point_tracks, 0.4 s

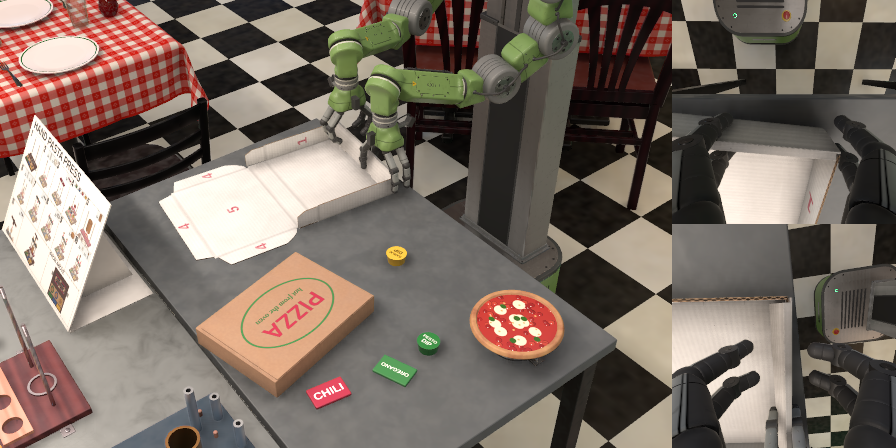R 32 -234 2172, 3 77 63, 87 -33 36, 56, tips 19 -41 143, 18 31 131, -18 35 136, -18 -36 137. L 122 -127 2066, 3 78 63, 56 50 -65, 113, tips 18 64 147, 18 -65 146, -18 -63 147, -18 64 146. Base. Camera 1241, -3 -77 -63
0: (345.9, 94.1, 2.096)
1: (334.6, 138.2, 2.158)
2: (359.5, 129.6, 2.186)
3: (0.019, -0.041, 0.143)
4: (0.018, 0.031, 0.131)
5: (-0.018, 0.035, 0.136)
6: (-0.018, -0.036, 0.137)
10: (383.9, 131.5, 1.991)
11: (400.0, 184.8, 2.022)
12: (367.9, 160.2, 2.109)
13: (0.018, 0.064, 0.147)
14: (0.018, -0.065, 0.146)
15: (-0.018, -0.063, 0.147)
16: (-0.018, 0.064, 0.146)
base: (0.000, 0.000, 0.000)

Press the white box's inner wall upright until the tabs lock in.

0: (346.0, 101.1, 2.109)
1: (337.1, 143.9, 2.174)
2: (357.3, 137.0, 2.196)
3: (0.018, -0.032, 0.132)
4: (0.018, 0.024, 0.131)
5: (-0.018, 0.028, 0.131)
6: (-0.018, -0.029, 0.131)
10: (383.9, 132.4, 1.993)
11: (400.3, 185.4, 2.024)
12: (369.0, 161.7, 2.111)
14: (0.018, -0.062, 0.147)
15: (-0.018, -0.065, 0.147)
